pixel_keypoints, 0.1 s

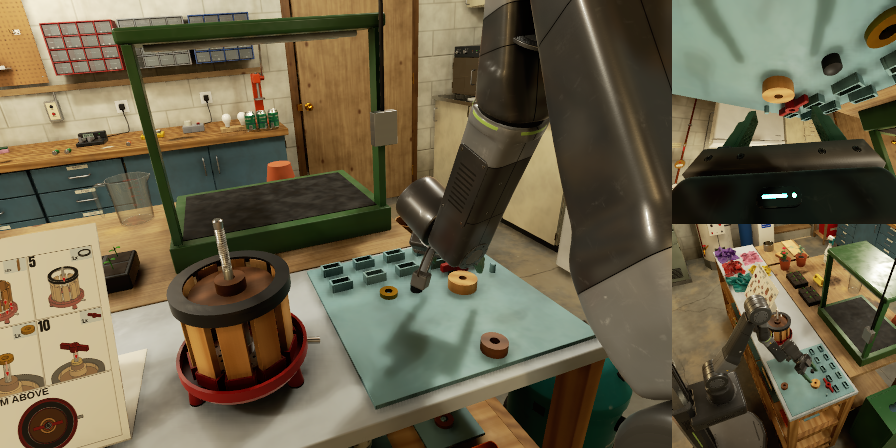R 228 71 766, 42 41 81, -84 -16 52, 78. Base. Camera 471, -7 -91 -41

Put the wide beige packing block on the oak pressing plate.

R614519525651562523601546522 B500500500
